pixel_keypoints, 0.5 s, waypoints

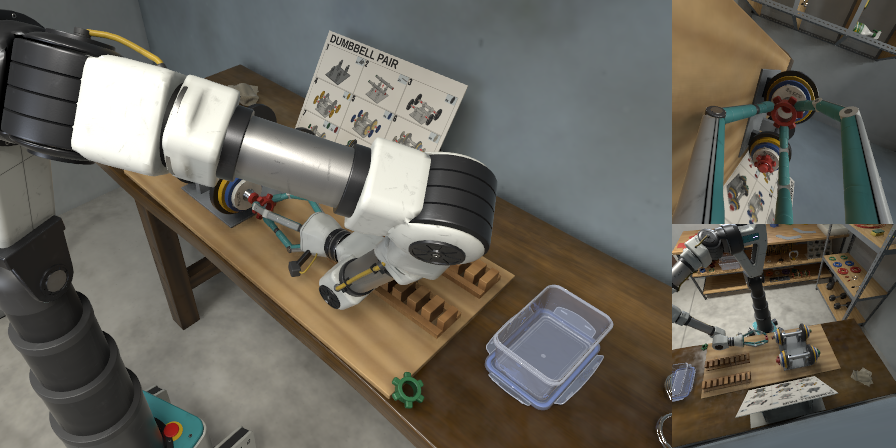R -141 -33 1100, -69 -33 64, 0 -89 -46, 35, tips 0 -24 199, 21 12 199, -20 11 199. Base. Camera 797, 0 -75 -66

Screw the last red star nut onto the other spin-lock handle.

R460494512423478508422453515t500513496i483491494m517492494 B500500500
